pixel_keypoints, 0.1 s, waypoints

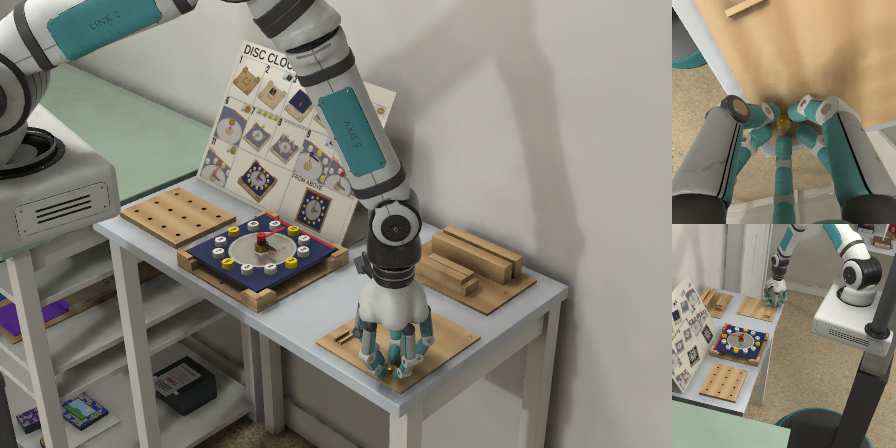R 83 206 1456, 1 87 49, 88 23 -42, 26, tips 0 -21 147, 20 -7 147, 12 17 146, -12 17 147, -20 -6 147. Base. Camera 923, -1 -87 -49

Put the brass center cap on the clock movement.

R556608502543702501566714503t500505500i496502500m498496500r503496500l505502500 B500500500
